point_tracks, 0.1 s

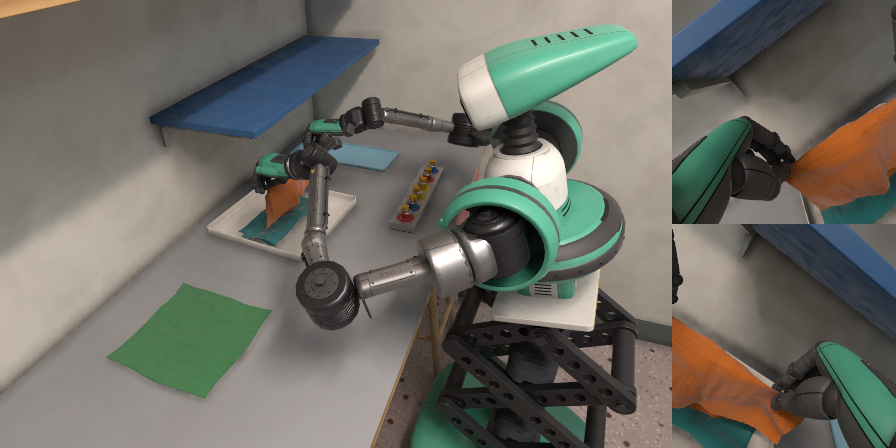R -72 -191 1329, -37 71 60, -85 -52 10, 0, tips 15 39 126, 22 54 127, 4 53 128, -12 47 121, -28 49 109. L -163 -94 1191, -28 58 76, 77 61 -18, 0, tips 15 -53 119, 23 -59 126, 4 -57 125, -12 -51 122, -28 -54 109. Base. Camera 760, -5 -83 -56
0: (324.6, 118.3, 1.257)
1: (312.4, 156.4, 1.328)
2: (306.3, 152.8, 1.330)
3: (0.015, 0.039, 0.126)
4: (0.022, 0.054, 0.127)
5: (0.004, 0.053, 0.128)
6: (-0.012, 0.047, 0.121)
7: (-0.028, 0.049, 0.109)
10: (279.1, 152.0, 1.100)
11: (272.9, 187.7, 1.190)
12: (267.0, 183.0, 1.193)
13: (0.015, -0.053, 0.119)
14: (0.023, -0.059, 0.126)
15: (0.004, -0.057, 0.125)
16: (-0.012, -0.051, 0.122)
17: (-0.028, -0.054, 0.109)
base: (0.000, 0.000, 0.000)

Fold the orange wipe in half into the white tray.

0: (334.5, 118.1, 1.242)
1: (324.9, 158.4, 1.309)
2: (318.5, 155.2, 1.313)
3: (0.017, 0.065, 0.117)
4: (0.020, 0.040, 0.121)
5: (0.005, 0.042, 0.122)
6: (-0.012, 0.048, 0.121)
10: (290.2, 152.6, 1.084)
11: (286.3, 190.8, 1.171)
12: (280.1, 186.5, 1.176)
13: (0.022, -0.086, 0.092)
14: (0.019, -0.029, 0.109)
15: (0.005, -0.042, 0.118)
17: (-0.028, -0.055, 0.109)
